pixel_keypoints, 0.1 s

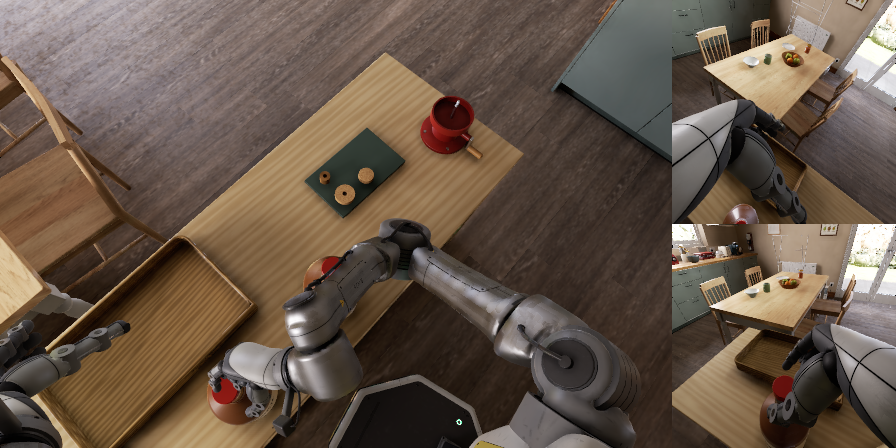R -172 294 732, -33 73 60, -82 -54 20, 34, tips 13 16 134, 16 86 136, 7 47 80, -11 43 71. L -298 119 486, 16 -42 89, 96 -16 -25, 104, tips 9 10 133, 25 -112 135, 7 -113 135, -11 -113 131. Camera 1135, 2 -36 -93

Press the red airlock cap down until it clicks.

R412701501409772501386746500t500500500i500500500m500500500r500500500 L142788502
